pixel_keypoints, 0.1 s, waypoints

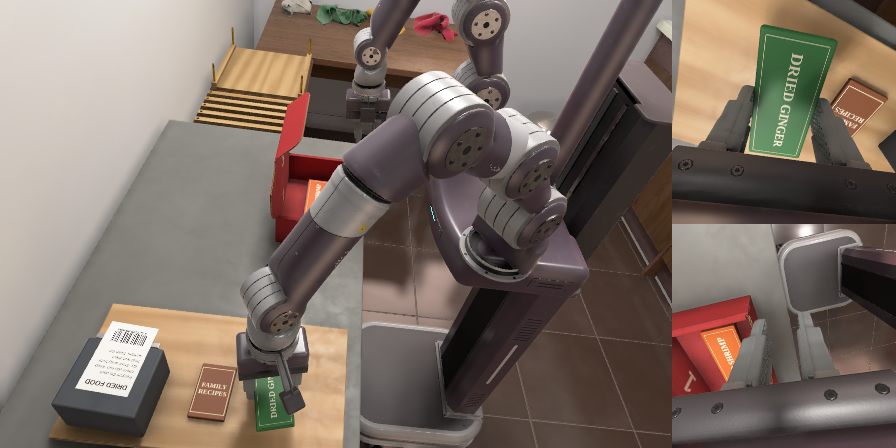R 73 -196 1077, 2 70 71, 100 3 -5, 28. L -98 246 699, -11 70 71, -98 6 -20, 55. Base. Camera 1636, 11 -70 -71

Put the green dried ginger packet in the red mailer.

R531306500519374500540375500 L440644477416714480462705479 B500500500
